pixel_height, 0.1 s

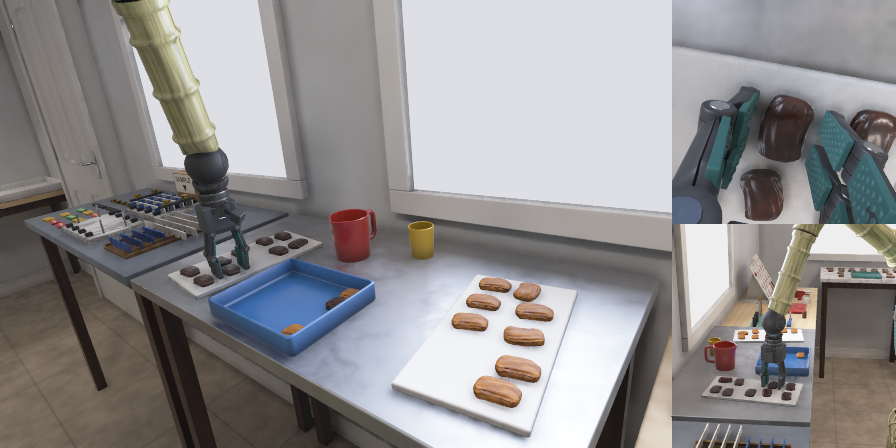R -288 360 876, 0 100 1, -83 1 -55, 50. Base. Camera 391, -4 32 95, 99 12 0

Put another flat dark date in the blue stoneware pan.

R228263030500500500484 B500500500
